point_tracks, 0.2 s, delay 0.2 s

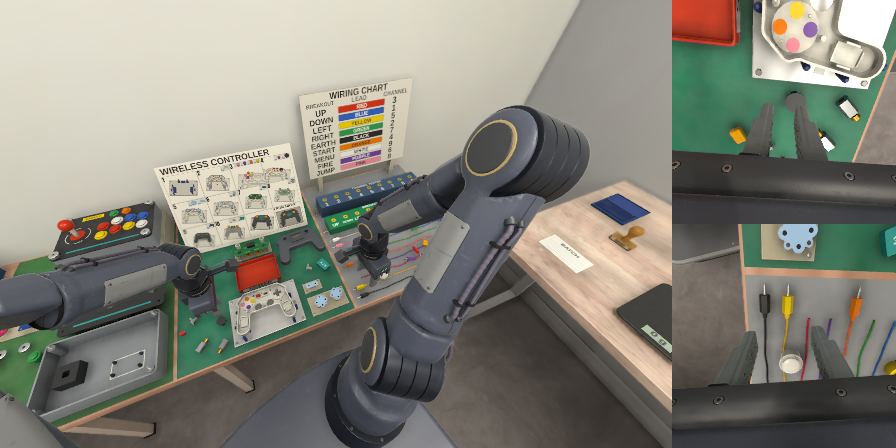R 90 146 734, -1 66 75, -49 -66 57, 51. L -323 223 683, 0 66 75, 39 69 -61, 20. Base. Camera 1528, 0 -66 -75
0: (370.7, 249.4, 0.643)
1: (373.2, 283.2, 0.713)
2: (359.4, 264.2, 0.754)
10: (197.1, 284.5, 0.593)
11: (216.2, 312.4, 0.671)
12: (214.6, 299.3, 0.695)
base: (0.000, 0.000, 0.000)

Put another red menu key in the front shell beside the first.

0: (370.6, 249.4, 0.643)
1: (373.1, 283.3, 0.713)
2: (359.3, 264.2, 0.754)
10: (157.4, 306.0, 0.579)
11: (181.7, 331.9, 0.658)
12: (181.1, 317.9, 0.682)
